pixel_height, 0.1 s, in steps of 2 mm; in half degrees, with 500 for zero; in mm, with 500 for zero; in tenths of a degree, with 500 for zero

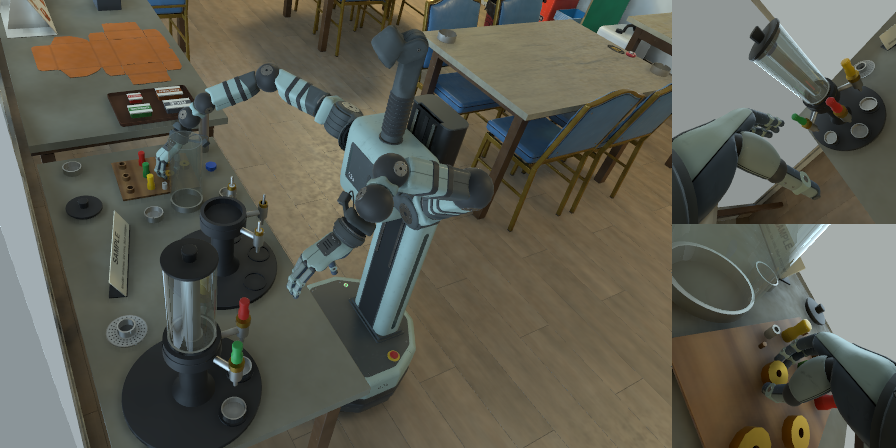R -381 1176 1470, 0 100 -1, -66 -1 -75, 29, tips 12 18 104, 20 59 105, 5 60 105, -8 34 55. L 80 799 724, 0 100 1, 85 0 53, 81, tips 13 10 103, 18 -89 104, 3 -89 105, -11 -90 102. Base. Camera 1939, 10 66 74, 99 -16 0

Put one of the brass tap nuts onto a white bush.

R168170386500500500483t501512497i499495499m500494499r500500498 L312277570 B500500500
